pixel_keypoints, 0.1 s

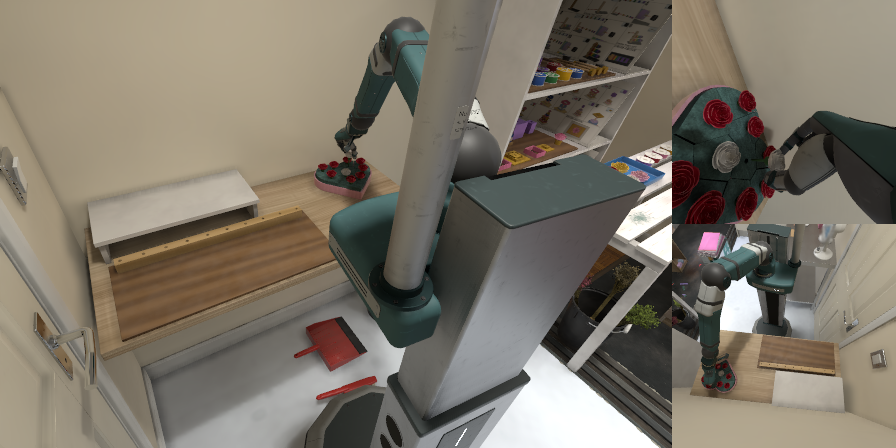R 51 -261 1347, 28 53 80, -68 -48 56, 16, tips 16 24 124, 15 68 125, 6 43 69. Base. Camera 734, 6 -79 -61

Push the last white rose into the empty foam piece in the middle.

R504359500515395503510393497t500504499i500496499m500500501
